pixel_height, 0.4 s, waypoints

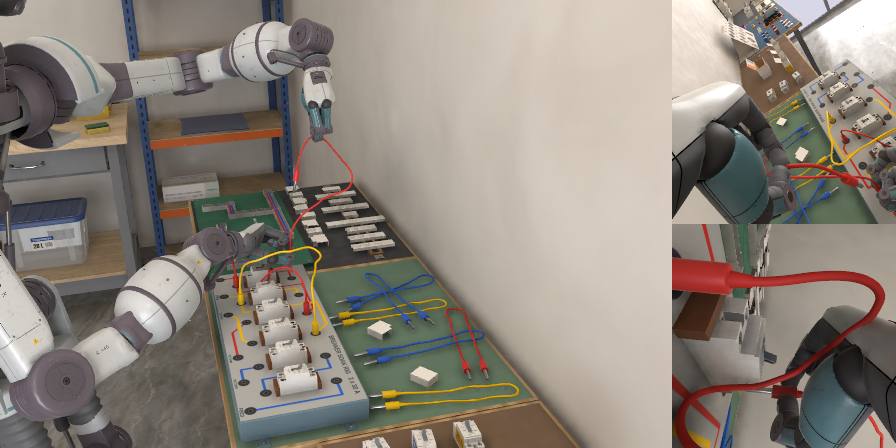R -123 733 1589, 90 42 14, -5 -22 98, 0, tips 23 43 132, 27 70 135, 9 55 79. L -58 466 1633, 1 100 -3, -25 4 97, 0, tips 24 -49 132, 29 -62 134, 9 -56 78. Base. Camera 843, -1 38 92, 100 4 0

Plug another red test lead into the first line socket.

R295253111500500500500t505520490i504480488m500501500 L317140377t503480488i504519486m500501501 B500500500
